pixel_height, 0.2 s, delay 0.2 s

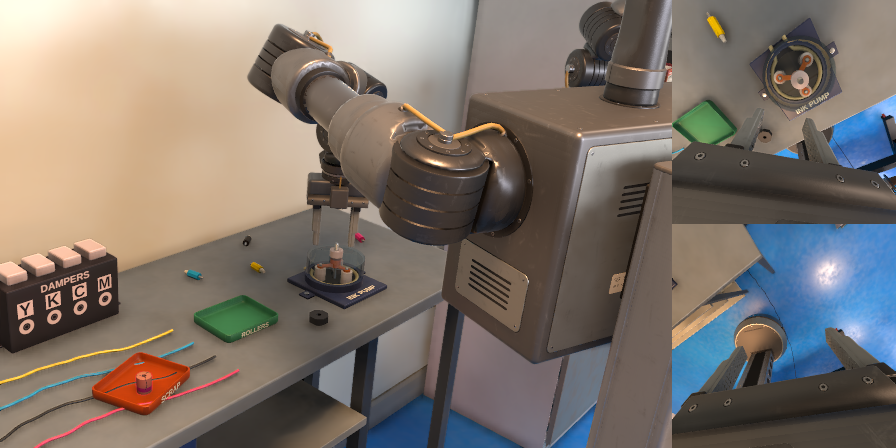R 480 452 1415, 0 100 0, 87 0 50, 110. L 40 580 1346, -1 100 0, 100 1 5, 55. Base. Camera 700, 3 38 93, 100 -8 0

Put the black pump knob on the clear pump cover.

R568178249500500500500 L323270094499500500500 B500500500
